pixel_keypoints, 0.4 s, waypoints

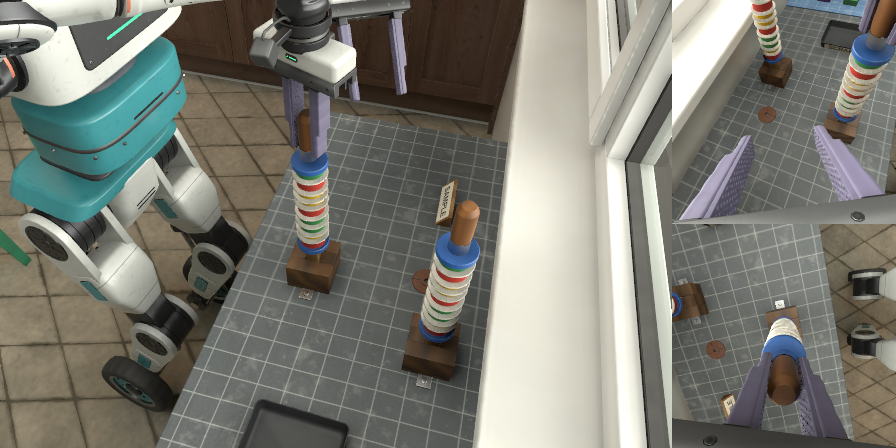R -40 -119 814, 0 65 76, -80 -45 38, 27. L 69 -220 932, 14 97 17, -97 17 -14, 68. Base. Camera 870, 0 -65 -76

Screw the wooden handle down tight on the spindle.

R468270500489387498455365502 L531187500 B500500500
